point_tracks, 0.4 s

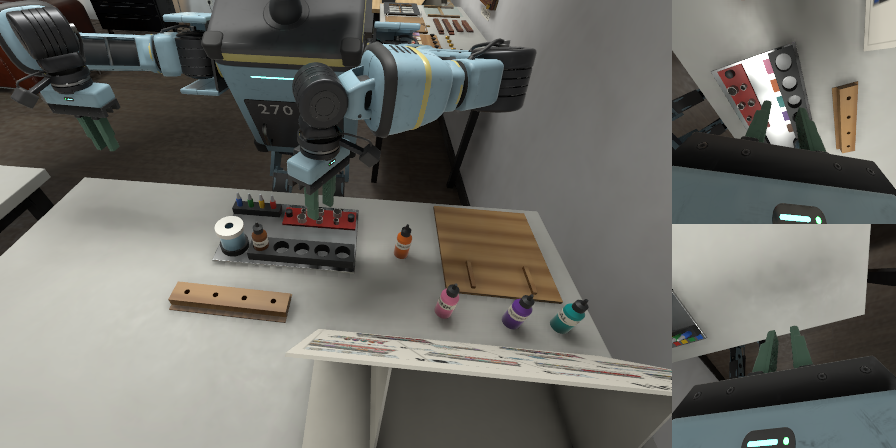R -489 -171 682, -1 71 71, -99 -11 9, 19. L -29 -34 598, -3 71 71, -58 57 -59, 35. Base. Camera 543, 2 -70 -71
0: (73.3, 85.5, 0.597)
1: (113.4, 143.3, 0.680)
2: (96.7, 141.6, 0.684)
10: (319.0, 149.0, 0.513)
11: (310.4, 213.1, 0.582)
12: (328.5, 197.3, 0.614)
base: (0.000, 0.000, 0.000)

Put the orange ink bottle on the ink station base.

0: (73.5, 85.5, 0.598)
1: (113.5, 143.3, 0.681)
2: (96.8, 141.7, 0.684)
10: (377.8, 150.0, 0.517)
11: (362.9, 213.6, 0.586)
12: (378.0, 197.8, 0.618)
